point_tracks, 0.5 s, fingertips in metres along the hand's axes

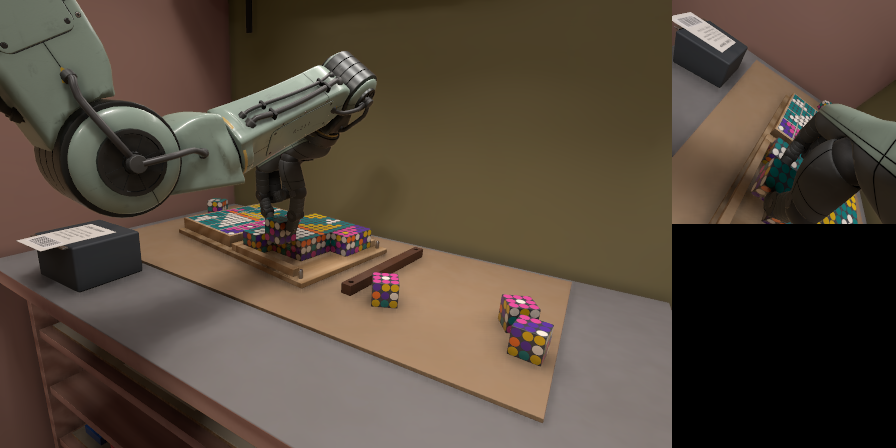R -99 -9 718, -4 96 28, -74 -22 63, 21, tips 20 28 149, 21 82 150, 8 54 76, -13 51 67. Base. Camera 296, 4 -96 -28
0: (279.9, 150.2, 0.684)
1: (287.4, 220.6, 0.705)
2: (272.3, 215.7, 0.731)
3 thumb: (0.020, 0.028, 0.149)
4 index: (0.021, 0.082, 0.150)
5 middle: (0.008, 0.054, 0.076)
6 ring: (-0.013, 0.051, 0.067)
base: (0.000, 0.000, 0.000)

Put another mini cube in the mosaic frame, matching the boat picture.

0: (280.8, 162.4, 0.692)
1: (285.8, 230.5, 0.718)
2: (276.5, 227.2, 0.734)
3 thumb: (0.021, 0.040, 0.146)
4 index: (0.022, 0.070, 0.147)
5 middle: (0.008, 0.053, 0.076)
6 ring: (-0.013, 0.051, 0.068)
